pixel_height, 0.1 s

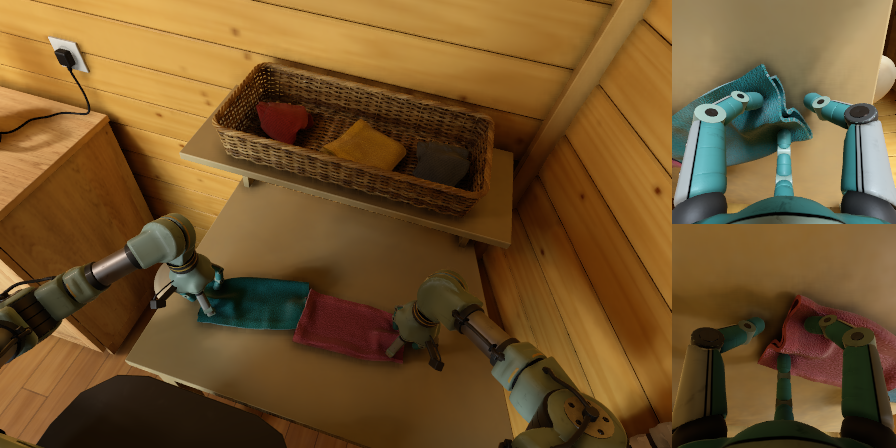R 213 856 342, -10 99 3, -96 -11 26, 52, tips 0 -33 147, 30 17 147, -30 17 147. L -243 856 433, 11 99 -1, -99 11 5, 52, tips 0 34 147, 30 -17 147, -29 -17 147. Base. Camera 874, 6 79 61, 100 -7 0

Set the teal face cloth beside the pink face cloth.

R402339017500500500497t500500500i498498500m501499500 L205296016500500501496t500492501i493504500m495497500 B500500500
